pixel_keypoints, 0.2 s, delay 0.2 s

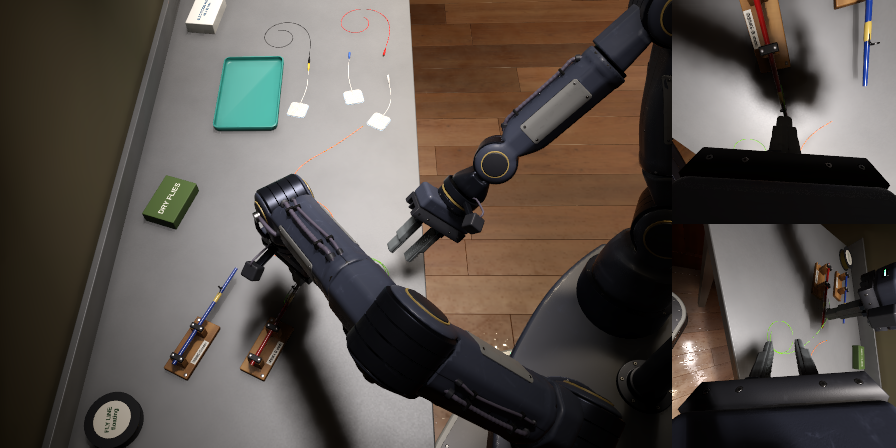R 116 44 1081, -62 66 43, -77 -43 -47, 30. L -63 91 1078, 5 54 84, -71 -57 41, 0. Camera 1011, -5 -54 -84

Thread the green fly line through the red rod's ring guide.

R613467500 L455528498453569504472594493
